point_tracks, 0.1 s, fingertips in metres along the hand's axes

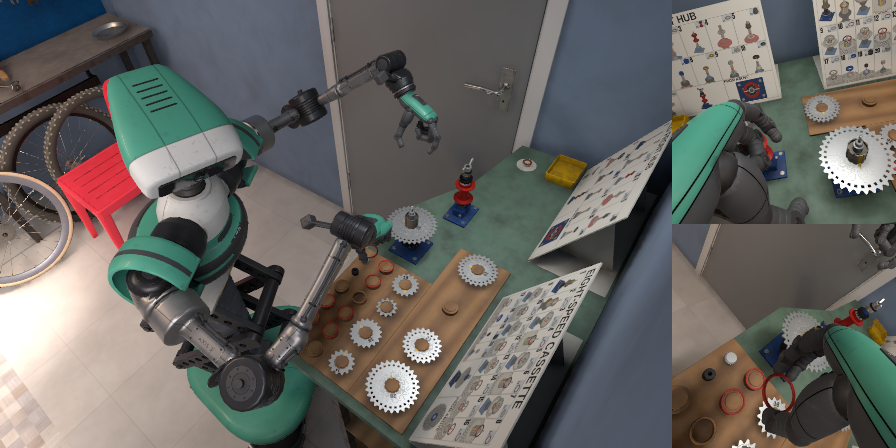R 75 59 1049, 13 66 74, 34 -73 59, 35, tips 15 22 124, 24 72 125, 6 73 125, -10 43 56, -22 42 51. L 204 -194 1156, -9 90 43, -88 -28 39, 42, tips 15 -8 117, 15 -86 118, 6 -44 74, -9 -40 66, -21 -39 60. Base. Camera 995, -10 -66 -74
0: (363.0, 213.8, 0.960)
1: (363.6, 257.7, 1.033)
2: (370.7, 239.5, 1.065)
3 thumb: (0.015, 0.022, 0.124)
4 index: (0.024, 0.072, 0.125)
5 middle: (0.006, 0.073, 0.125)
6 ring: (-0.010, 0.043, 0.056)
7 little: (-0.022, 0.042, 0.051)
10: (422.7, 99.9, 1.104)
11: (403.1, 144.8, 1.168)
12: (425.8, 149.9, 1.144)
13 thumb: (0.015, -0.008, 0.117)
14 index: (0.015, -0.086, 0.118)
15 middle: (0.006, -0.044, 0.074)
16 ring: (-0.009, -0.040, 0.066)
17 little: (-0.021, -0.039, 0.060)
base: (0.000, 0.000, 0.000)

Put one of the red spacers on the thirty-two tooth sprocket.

0: (377.2, 195.1, 0.975)
1: (377.7, 237.1, 1.053)
2: (384.1, 224.5, 1.075)
3 thumb: (0.016, 0.033, 0.122)
4 index: (0.023, 0.066, 0.125)
5 middle: (0.006, 0.068, 0.124)
7 little: (-0.021, 0.042, 0.051)
10: (422.6, 99.8, 1.104)
11: (403.1, 144.7, 1.168)
12: (425.8, 149.9, 1.144)
13 thumb: (0.016, -0.008, 0.117)
16 ring: (-0.009, -0.040, 0.065)
